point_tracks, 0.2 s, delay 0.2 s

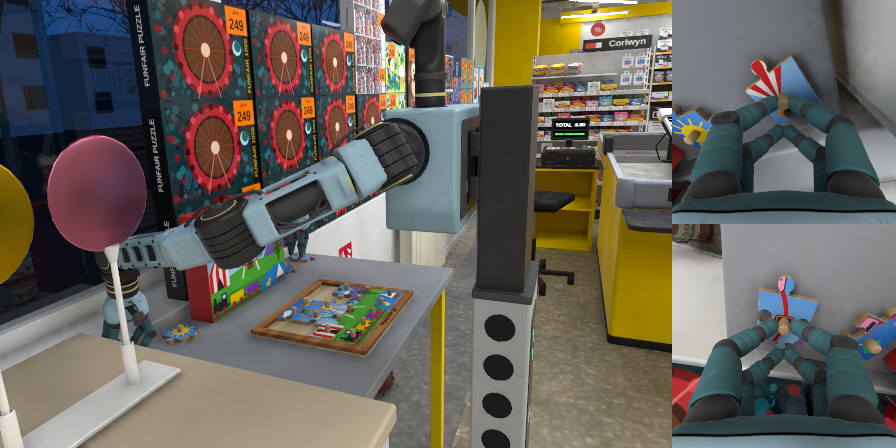R -130 90 1644, -9 96 27, -17 25 -95, 10, tips 19 -13 131, 19 14 131, -19 7 132, -19 -7 132. L -430 262 1035, -4 94 35, -77 19 -61, 7, tips 18 11 130, 19 -12 131, -19 -6 130, -19 6 130. Base. Camera 518, -5 -97 -25
0: (298.5, 215.1, 1.612)
1: (297.0, 248.6, 1.659)
2: (294.7, 251.4, 1.630)
3: (0.019, -0.013, 0.131)
4: (0.019, 0.014, 0.131)
5: (-0.019, 0.007, 0.132)
6: (-0.019, -0.007, 0.132)
10: (123.1, 297.6, 0.993)
11: (122.7, 350.5, 1.027)
12: (135.7, 346.0, 1.043)
13: (0.018, 0.011, 0.130)
14: (0.019, -0.012, 0.131)
15: (-0.019, -0.006, 0.130)
16: (-0.019, 0.006, 0.130)
base: (0.000, 0.000, 0.000)

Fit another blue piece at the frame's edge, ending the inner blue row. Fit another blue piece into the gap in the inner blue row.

0: (298.5, 215.1, 1.612)
1: (296.6, 249.0, 1.654)
2: (295.2, 250.8, 1.635)
3: (0.019, -0.003, 0.127)
4: (0.019, -0.001, 0.125)
5: (-0.019, -0.006, 0.125)
6: (-0.019, 0.006, 0.125)
10: (130.2, 283.3, 0.991)
11: (131.3, 336.3, 1.027)
12: (141.0, 333.1, 1.039)
13: (0.018, 0.002, 0.127)
14: (0.019, 0.001, 0.125)
15: (-0.019, 0.005, 0.125)
16: (-0.019, -0.005, 0.125)
